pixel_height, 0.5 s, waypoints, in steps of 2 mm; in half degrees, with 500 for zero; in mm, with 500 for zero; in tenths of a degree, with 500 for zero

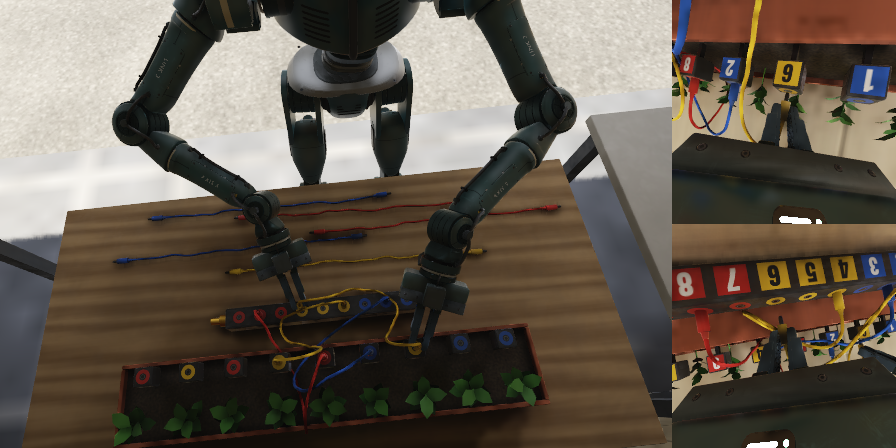R -112 812 178, 32 50 -80, 93 0 37, 11. L 118 741 89, -25 50 -83, 96 0 -29, 11. Base. Camera 1729, -4 92 40, 100 4 0

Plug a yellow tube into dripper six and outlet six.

R297300458500500500489 L417341490500500500489 B499499500
